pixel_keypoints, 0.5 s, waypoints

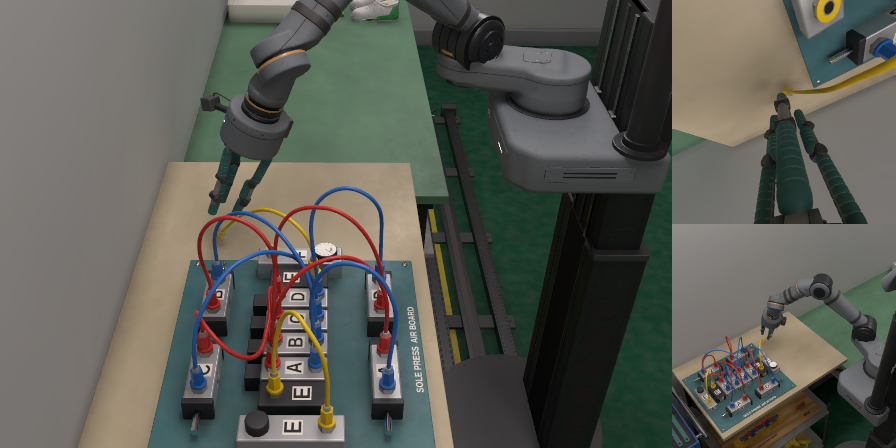R -192 -34 1363, -37 72 59, 21 68 -70, 32. Base. Camera 853, 1 -81 -59

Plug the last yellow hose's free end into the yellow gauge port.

R409404510383466509388498507 B500500500
